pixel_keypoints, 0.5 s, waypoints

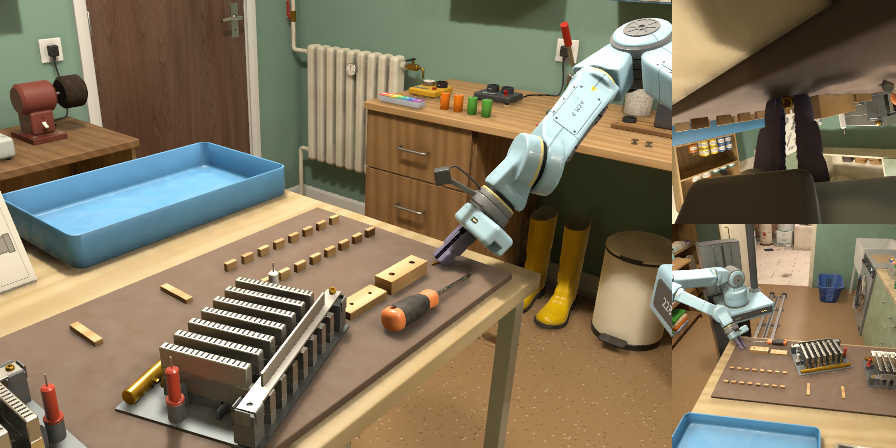R 166 47 1028, -69 71 11, 26 38 -89, 8. Base. Camera 476, 1 -92 -40

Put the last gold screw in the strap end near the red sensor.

R654434454594517449601529459 B500500500
